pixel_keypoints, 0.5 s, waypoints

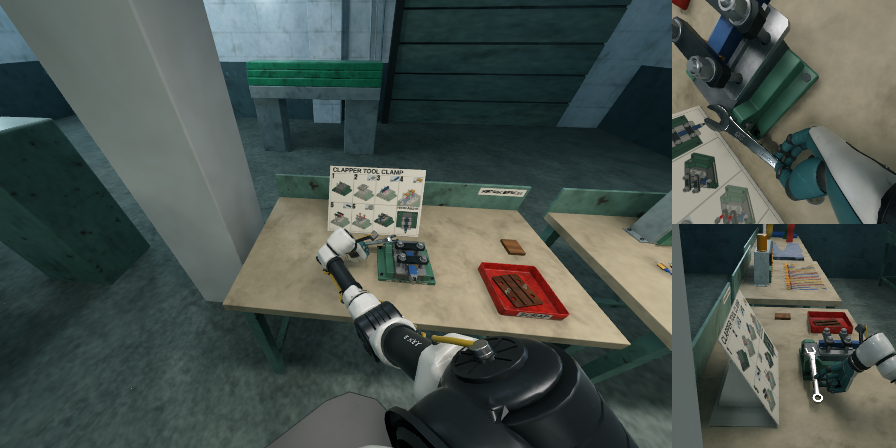R 105 79 926, 20 -34 92, 33 91 26, 0, tips 22 51 118, 28 66 125, 9 63 124, -10 40 67, -22 39 59. Base. Camera 1568, 0 -76 -65

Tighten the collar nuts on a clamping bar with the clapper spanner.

R521551509524527508525533508t498514492i500497499m498486493r500500500l500500500 B500500500
